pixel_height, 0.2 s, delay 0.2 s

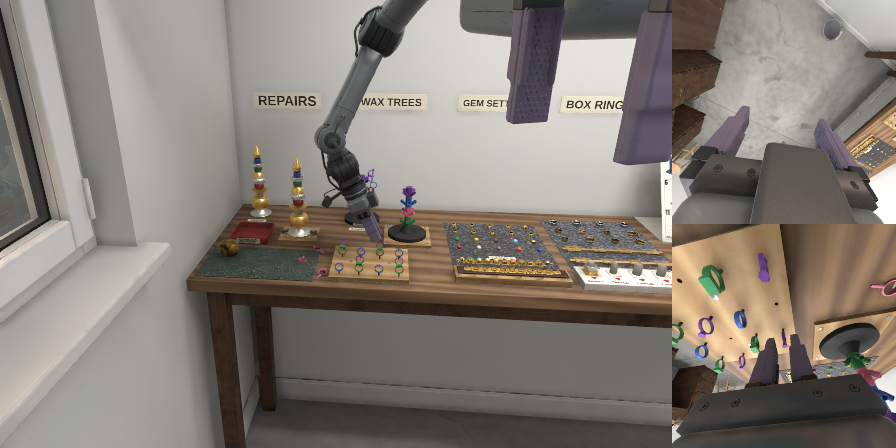R 103 578 1275, 42 91 -5, 11 0 99, 20. L 148 67 314, 0 100 0, -25 0 97, 94. Base. Camera 628, 0 39 92, 100 1 0

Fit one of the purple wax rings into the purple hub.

R376236041500500502500 L578119562 B500500500
